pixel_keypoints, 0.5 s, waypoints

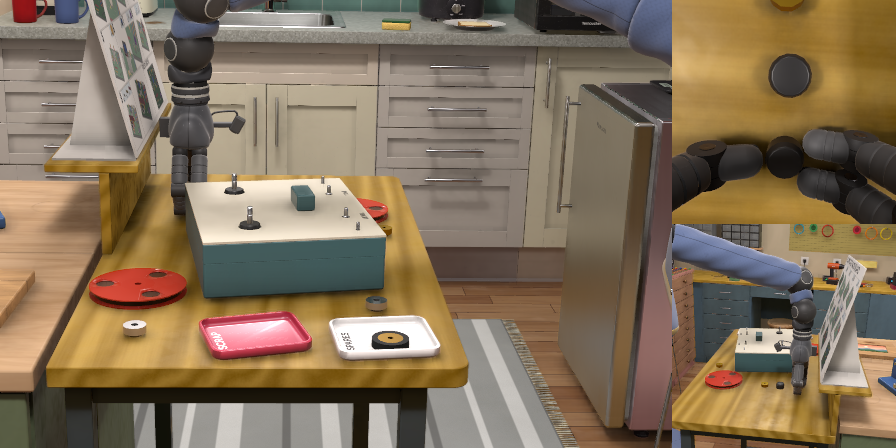R -231 -23 1818, -1 96 29, 4 29 -96, 26, tips 0 -27 159, 15 22 160, -15 21 160. Base. Camera 512, 2 -96 -29

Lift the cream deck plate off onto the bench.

R359261475362367480358380470t500493500i500510500m500512500 B500500500
